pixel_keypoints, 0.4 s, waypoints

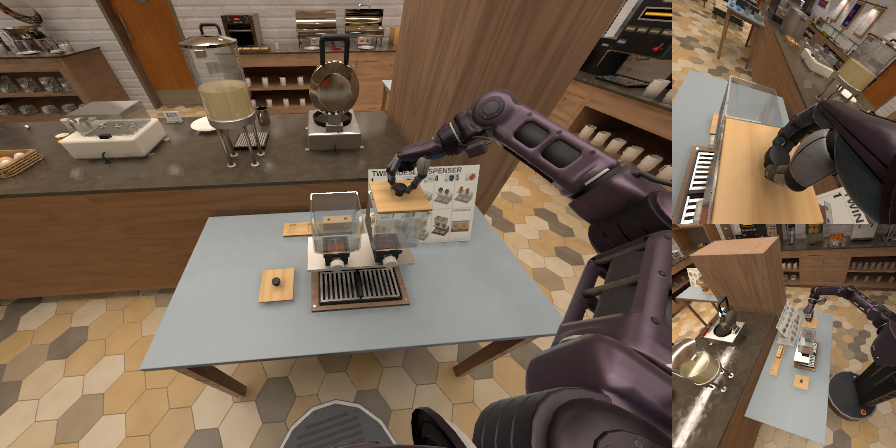R 146 -86 505, -20 77 60, -89 -40 21, 20, tips 12 21 104, 19 53 105, 6 54 105, -8 36 47, -18 35 43. Base. Head -14 46. Camera 711, 0 -70 -72

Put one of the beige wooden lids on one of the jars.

R585370519568452520557445514t503522493i499490497m500490496r500500500l500500500 B500500500 E501500
